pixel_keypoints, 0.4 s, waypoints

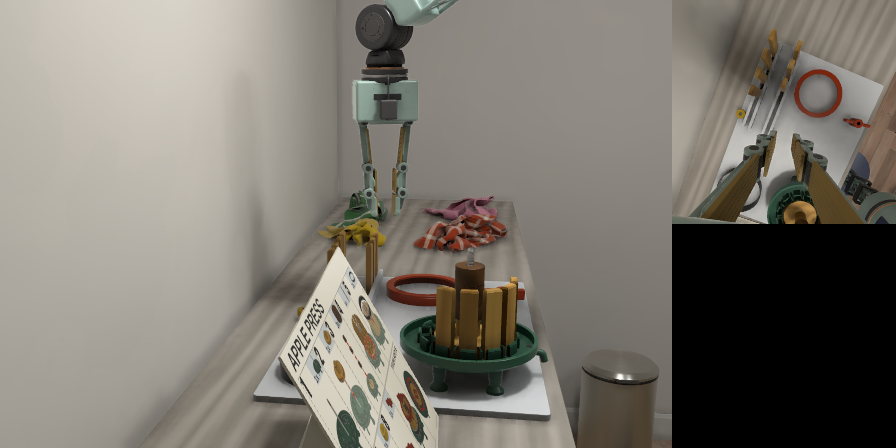R 97 -42 1591, 1 98 21, 100 -3 7, 30. Base. Camera 558, -1 -97 -22

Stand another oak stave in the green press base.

R532414579521496582544497575 B500500500
